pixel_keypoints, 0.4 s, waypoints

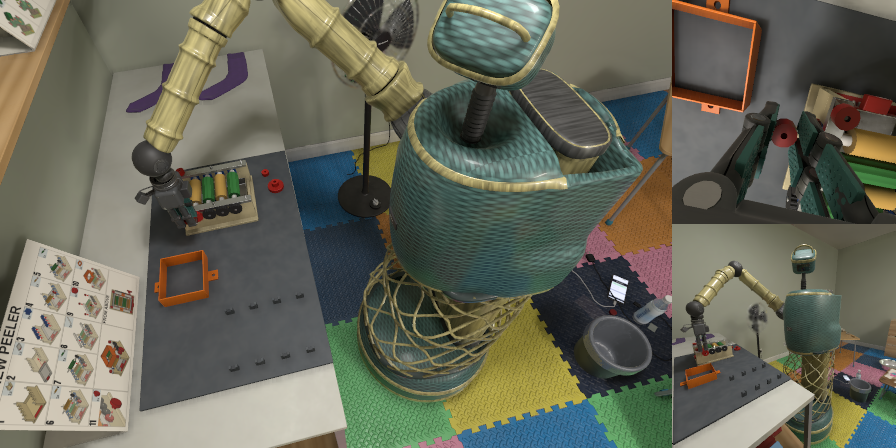R -427 -18 1113, 4 59 80, -16 -79 59, 22. Base. Camera 1012, -4 -59 -81

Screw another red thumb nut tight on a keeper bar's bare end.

R349435504367483508361472500 B500500500
